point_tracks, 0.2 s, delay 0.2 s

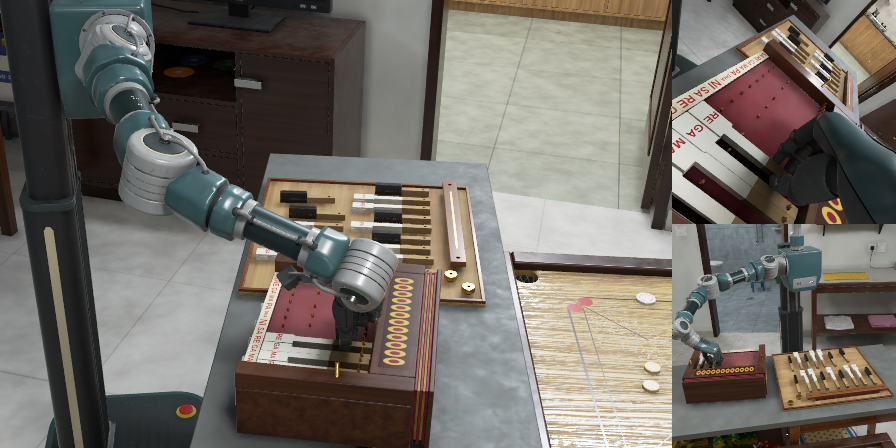R 14 176 1426, -5 85 52, 0 -52 86, 9, tips 15 36 125, 22 61 126, 2 59 125, -10 41 66, -21 39 60. Base. Camera 960, 2 -87 -49
0: (348.6, 273.4, 1.364)
1: (344.1, 344.9, 1.413)
2: (343.9, 333.0, 1.438)
3: (0.015, 0.036, 0.125)
4: (0.022, 0.061, 0.126)
5: (0.002, 0.059, 0.125)
6: (-0.010, 0.041, 0.066)
7: (-0.021, 0.039, 0.060)
base: (0.000, 0.000, 0.000)

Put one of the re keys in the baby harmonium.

0: (348.9, 262.2, 1.359)
1: (344.2, 335.6, 1.406)
2: (344.2, 321.3, 1.436)
3: (0.015, 0.033, 0.125)
4: (0.021, 0.065, 0.126)
5: (0.002, 0.062, 0.125)
7: (-0.021, 0.040, 0.059)
